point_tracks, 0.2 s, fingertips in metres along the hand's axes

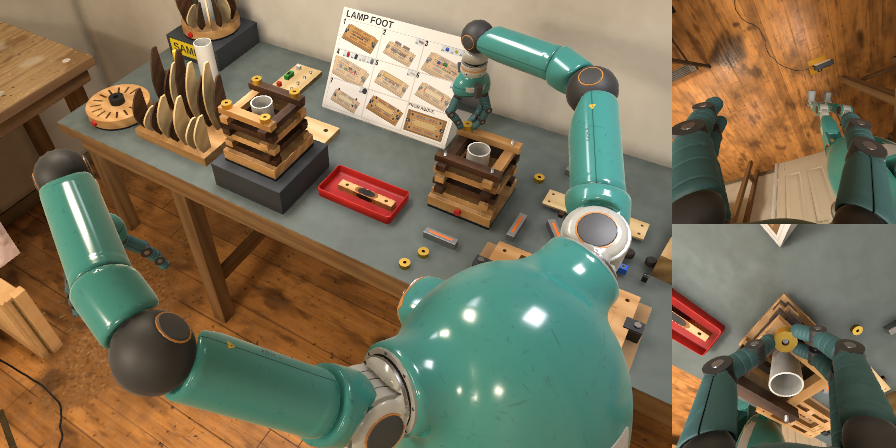R 325 -252 1497, 6 69 72, 97 -20 12, 16, tips 0 -17 145, 12 15 146, -12 16 146. L -351 95 975, 6 68 73, 84 -42 33, 126, tips 0 75 145, 12 -74 147, -12 -74 147. Base. Camera 1112, -5 -69 -73
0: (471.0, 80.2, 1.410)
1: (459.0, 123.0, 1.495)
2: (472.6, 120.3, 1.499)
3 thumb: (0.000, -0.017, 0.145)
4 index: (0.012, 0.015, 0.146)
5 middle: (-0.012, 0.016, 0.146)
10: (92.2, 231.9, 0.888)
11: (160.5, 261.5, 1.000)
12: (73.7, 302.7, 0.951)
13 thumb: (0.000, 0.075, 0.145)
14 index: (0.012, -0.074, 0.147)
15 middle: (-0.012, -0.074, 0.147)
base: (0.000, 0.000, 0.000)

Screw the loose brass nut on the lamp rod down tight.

0: (471.6, 79.9, 1.409)
1: (462.4, 122.1, 1.495)
2: (470.3, 120.6, 1.497)
3 thumb: (0.000, -0.004, 0.139)
4 index: (0.012, 0.007, 0.143)
5 middle: (-0.012, 0.006, 0.142)
10: (92.4, 232.0, 0.888)
11: (160.6, 261.5, 0.999)
12: (73.8, 302.8, 0.951)
